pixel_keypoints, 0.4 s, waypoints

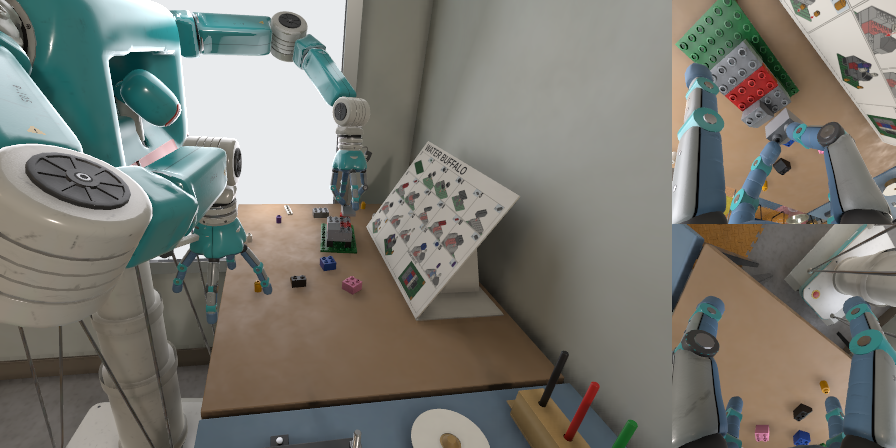R -187 104 617, -6 90 43, -5 -43 90, 126, tips 0 -73 123, 72 0 123, 0 72 123, -72 0 123. L 31 -59 945, -2 97 25, 98 -3 19, 13, tips 0 13 123, 82 0 119, 0 -13 122, -77 0 121. Base. Camera 478, 6 -90 -42

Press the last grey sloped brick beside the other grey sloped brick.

R381495500 L514401517515471513507472518t500495498i505500498m500507497r500500500 B500500500
